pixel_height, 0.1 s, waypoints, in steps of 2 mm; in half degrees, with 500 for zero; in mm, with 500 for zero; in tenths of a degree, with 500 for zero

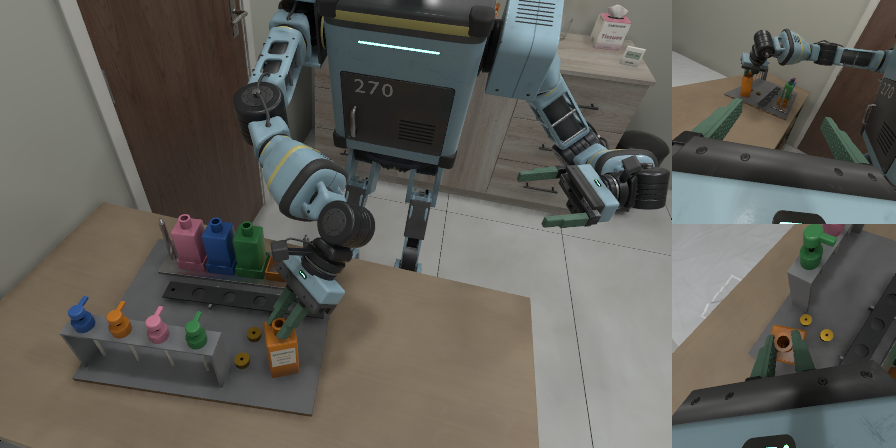R -78 623 411, -51 77 -38, -60 0 80, 22. L 389 509 621, -99 7 -9, -9 -8 99, 110. Base. Camera 1560, 2 69 73, 100 -3 0

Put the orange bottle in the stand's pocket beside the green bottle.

R277314482500500500491 L536197526500500500500 B500500500
